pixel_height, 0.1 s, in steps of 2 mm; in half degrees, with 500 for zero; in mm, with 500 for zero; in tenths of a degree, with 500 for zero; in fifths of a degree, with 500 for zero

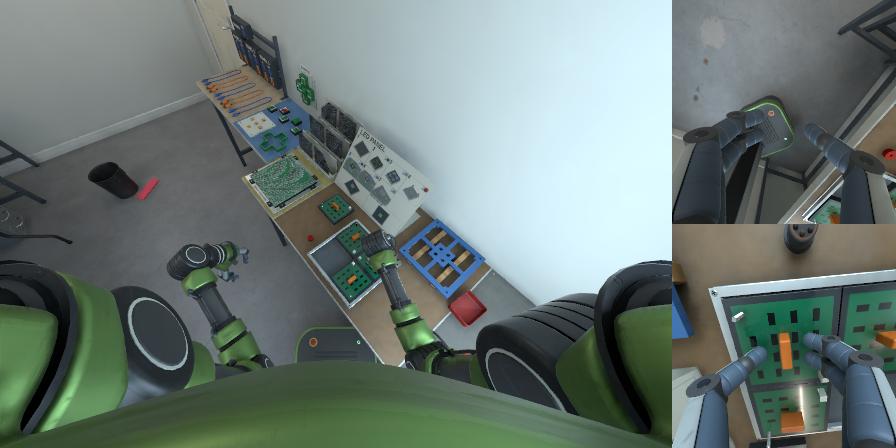R 170 858 331, -4 100 -2, -78 -5 -62, 40, tips 0 -28 145, 12 29 147, -12 30 147. L -349 780 264, 0 100 0, 51 0 86, 44, tips 0 31 145, 12 -30 146, -12 -30 146. Base. Head 0 60. Camera 1756, 0 87 50, 100 0 0

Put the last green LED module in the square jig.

R378254468500500500503t500498500i500501500m500500500 L238267488500500500501t500500500i500500500m500499500 B500500500 E500500
